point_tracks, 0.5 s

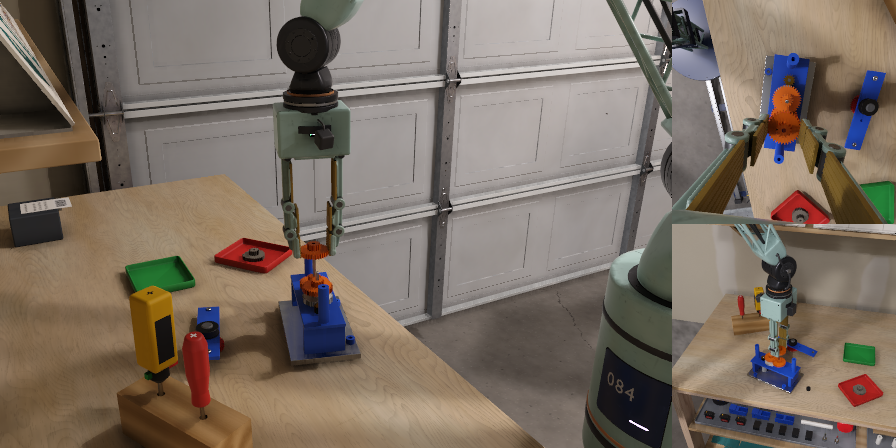R -40 30 1137, 1 93 37, -98 7 -16, 48. Camera 1482, 0 -93 -37
0: (311.2, 174.9, 1.092)
1: (331.7, 238.5, 1.142)
2: (293.3, 241.4, 1.131)

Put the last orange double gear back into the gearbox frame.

0: (311.3, 179.9, 1.094)
1: (328.1, 243.4, 1.144)
2: (296.8, 245.9, 1.134)
